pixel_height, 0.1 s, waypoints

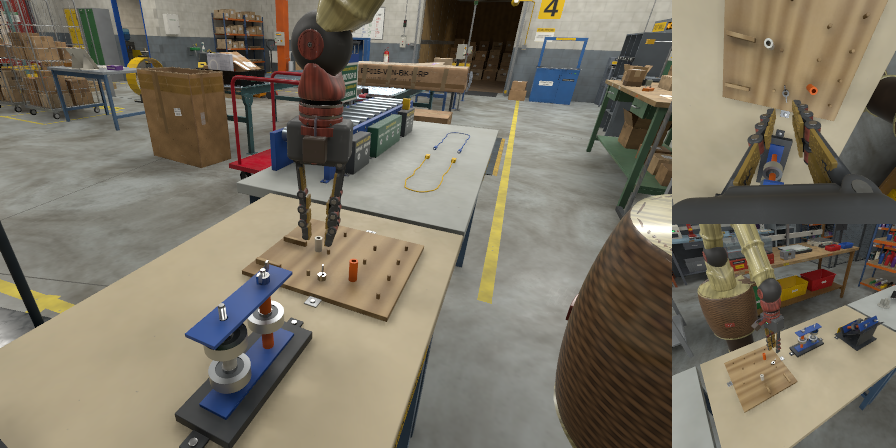R -21 284 541, -1 100 0, 99 1 -17, 27. Base. Camera 396, 1 45 89, 100 -3 0

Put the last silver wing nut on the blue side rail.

R321236090500466500500 B500500500
